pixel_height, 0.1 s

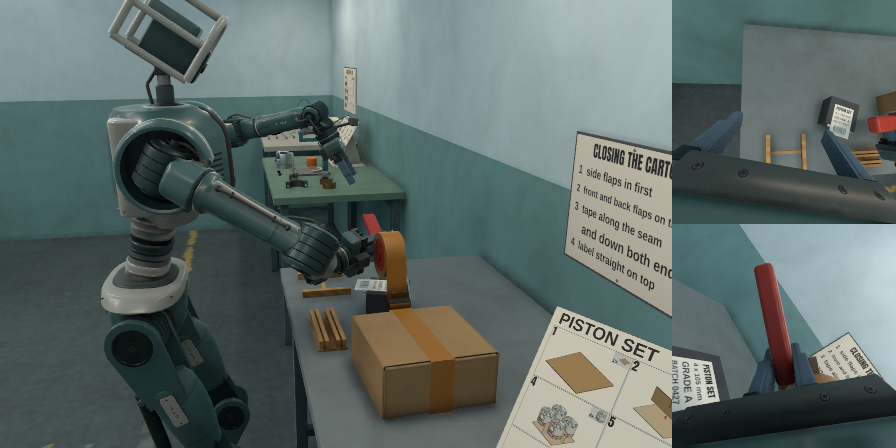R 114 452 1396, 80 -14 58, 8 -94 -34, 22. L 42 344 1680, 49 87 -3, -5 0 -100, 109. Base. Camera 667, 0 28 96, 100 1 0

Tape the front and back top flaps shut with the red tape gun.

R381244203494500498478 L350175324 B500500500
